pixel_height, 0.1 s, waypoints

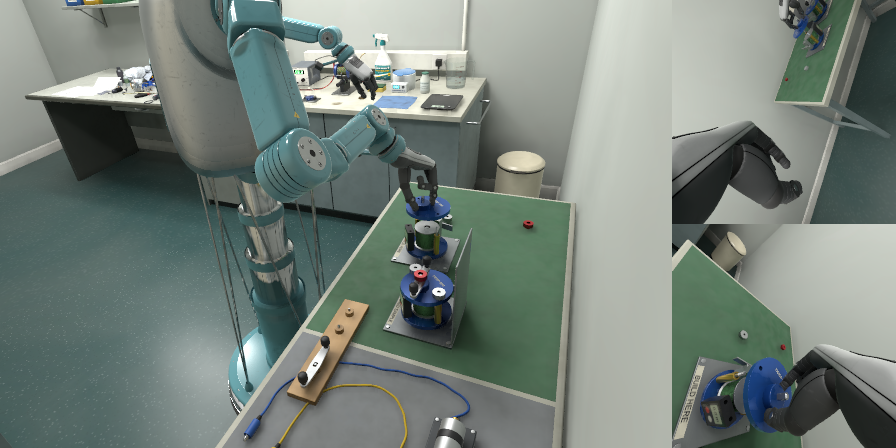R 153 513 876, 15 94 -31, 91 -1 41, 17, tips 16 24 124, 16 67 125, 7 45 63. L 69 446 1499, 24 94 24, -70 0 72, 11, tips 16 -28 124, 16 -65 125, 6 -43 74. Base. Camera 656, -5 53 84, 100 9 0

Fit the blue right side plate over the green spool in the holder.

R422206130500502501486t501517496i502483495m500500500 L367094211500499500500t500500500i500501500m500500499 B500500500
